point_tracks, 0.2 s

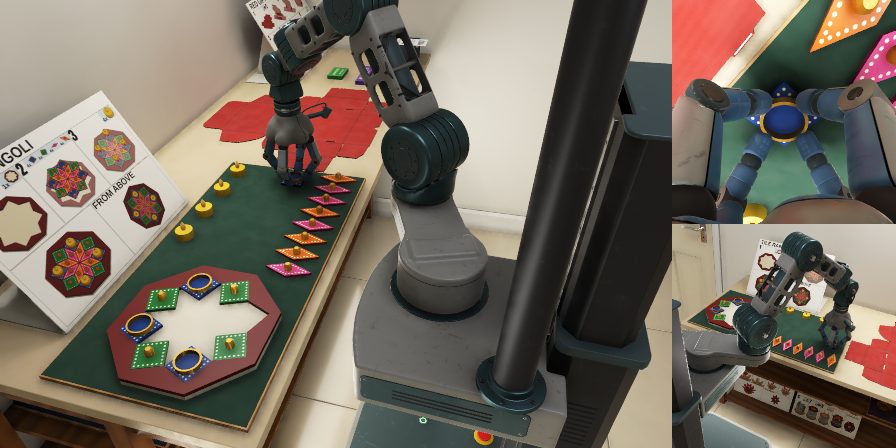R -101 -123 1247, 4 81 59, -28 58 -77, 38, tips 0 -28 157, 28 0 157, 0 29 157, -29 0 157. Base. Camera 665, -4 -81 -59
0: (288.5, 126.6, 1.176)
1: (297.1, 166.3, 1.269)
2: (288.7, 178.3, 1.225)
3: (0.000, -0.028, 0.157)
4: (0.028, 0.000, 0.157)
5: (0.000, 0.029, 0.157)
6: (-0.029, 0.000, 0.157)
base: (0.000, 0.000, 0.000)

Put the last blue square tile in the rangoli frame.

0: (286.9, 123.8, 1.158)
1: (294.8, 165.8, 1.245)
2: (288.2, 174.8, 1.213)
3: (0.000, -0.019, 0.154)
4: (0.014, 0.000, 0.151)
5: (0.000, 0.015, 0.152)
6: (-0.016, 0.000, 0.152)
